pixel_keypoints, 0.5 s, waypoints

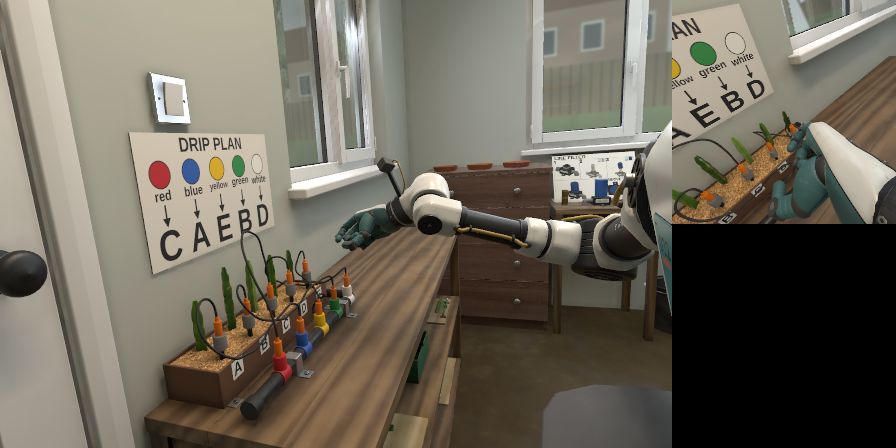R 5 48 864, -74 67 -8, -25 -15 96, 28, tips 16 17 107, 16 77 107, 6 44 74, -10 40 66, -21 39 59. Base. Camera 409, -8 -98 -18

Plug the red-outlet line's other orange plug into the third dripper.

done
